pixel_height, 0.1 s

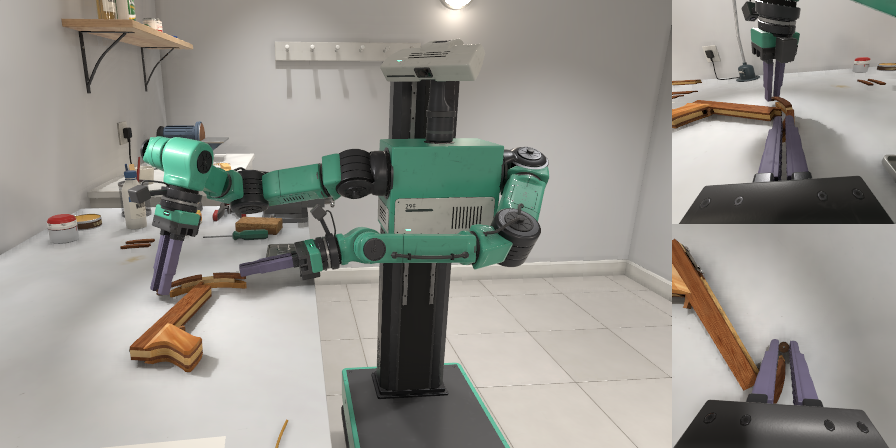R -307 336 761, -23 94 -26, -76 0 65, 15. L -167 327 819, -97 15 -19, -20 0 98, 4. Camera 363, 0 28 96, 100 0 0

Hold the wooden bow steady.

R160285027500500500498 L246270032500500499503
